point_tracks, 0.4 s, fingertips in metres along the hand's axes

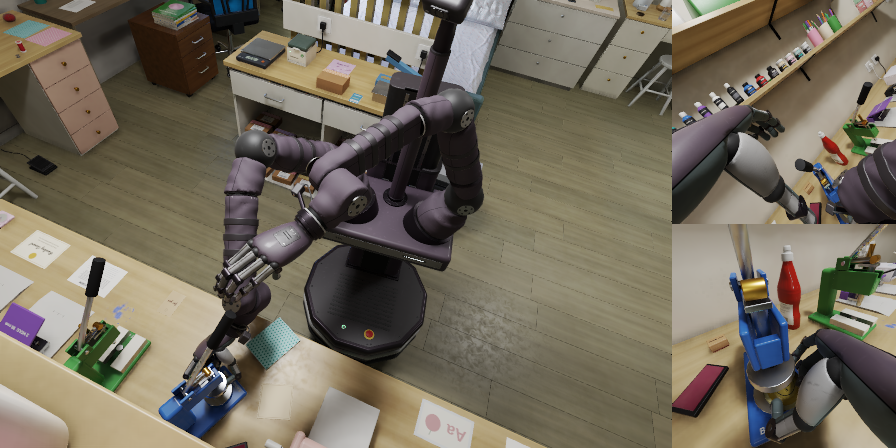R -298 407 932, 5 97 23, -98 9 -17, 28, tips 15 12 122, 15 73 123, 6 38 66, -10 36 58, -23 35 52. L -165 110 726, -48 76 44, 63 -6 77, 114, tips 15 24 137, 21 -109 141, 4 -109 140, -13 -110 136, -28 -111 118. Camera 1050, 9 -62 -78
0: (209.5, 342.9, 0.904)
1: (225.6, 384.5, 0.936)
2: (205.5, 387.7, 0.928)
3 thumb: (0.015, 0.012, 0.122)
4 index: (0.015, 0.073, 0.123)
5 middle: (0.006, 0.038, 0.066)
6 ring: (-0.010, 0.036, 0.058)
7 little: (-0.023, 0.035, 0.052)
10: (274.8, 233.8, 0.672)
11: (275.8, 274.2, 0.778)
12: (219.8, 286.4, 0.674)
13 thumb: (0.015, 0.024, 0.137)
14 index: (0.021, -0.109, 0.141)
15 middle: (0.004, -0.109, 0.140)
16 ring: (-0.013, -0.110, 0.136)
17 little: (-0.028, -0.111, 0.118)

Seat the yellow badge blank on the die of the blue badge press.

0: (209.8, 347.9, 0.903)
1: (225.9, 389.4, 0.935)
2: (205.7, 392.6, 0.926)
3 thumb: (0.015, 0.011, 0.122)
4 index: (0.015, 0.074, 0.124)
6 ring: (-0.010, 0.037, 0.058)
7 little: (-0.023, 0.034, 0.052)
10: (274.7, 233.6, 0.672)
11: (275.8, 274.0, 0.778)
12: (219.7, 286.3, 0.674)
